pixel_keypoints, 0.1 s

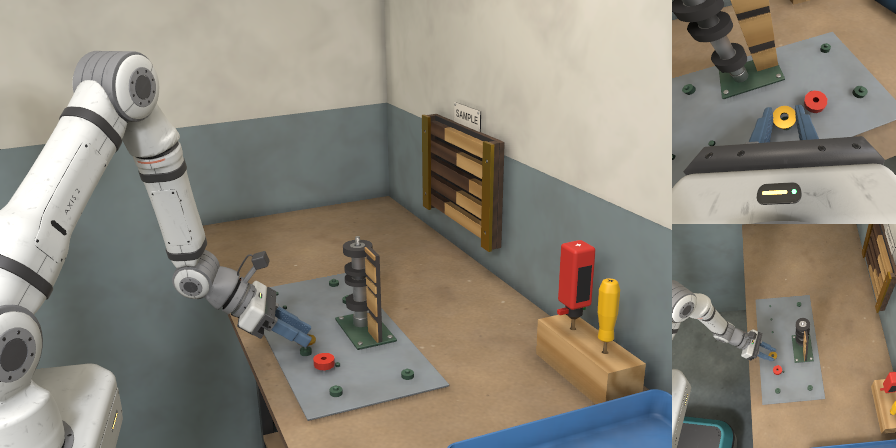R -60 201 1328, 83 51 23, 5 35 -94, 32. Base. Camera 1520, -5 -93 -35

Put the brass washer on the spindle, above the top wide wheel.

R411577491467623479468629501 B500500500
